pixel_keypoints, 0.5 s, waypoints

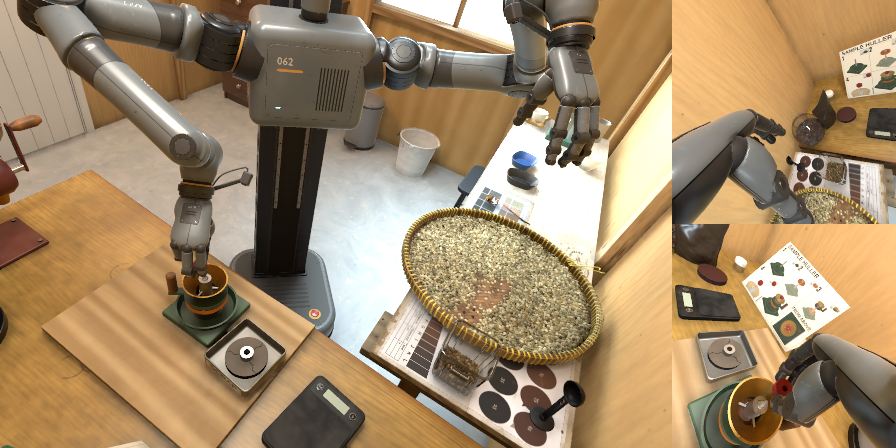R -271 80 796, -16 74 66, -2 66 -75, 18, tips 17 29 123, 25 64 125, 6 64 124, -13 42 57. L 333 -143 652, -16 73 66, -19 -68 71, 96, tips 17 13 122, 29 -106 123, 6 -107 125, -18 -107 121. Base. Camera 1557, 16 -73 -66

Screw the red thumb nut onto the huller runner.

R365492522370550513368562529t504529489i499484494m500486494r500500500 L741262499 B500500500
